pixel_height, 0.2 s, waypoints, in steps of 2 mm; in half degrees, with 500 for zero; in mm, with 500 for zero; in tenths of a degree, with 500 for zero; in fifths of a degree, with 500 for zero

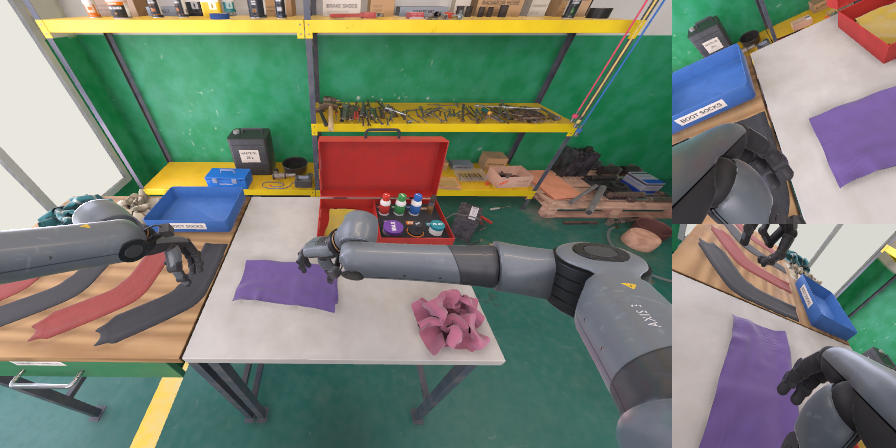R -49 549 413, 0 100 1, -85 0 53, 62, tips 17 7 124, 27 86 125, 6 86 124, -13 41 67. L -358 508 378, 24 93 -29, 11 -32 -94, 36, tips 16 -21 123, 26 -73 124, 6 -73 125, -13 -40 67. Base. Head 0 42. Camera 1462, 0 67 74, 100 0 0

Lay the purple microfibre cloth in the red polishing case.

R308269455500483501501t500500500i500501500m500500500r500500500 L186273480512536501501t500500500i500500500m500500500r500500500 B499500500 E499500
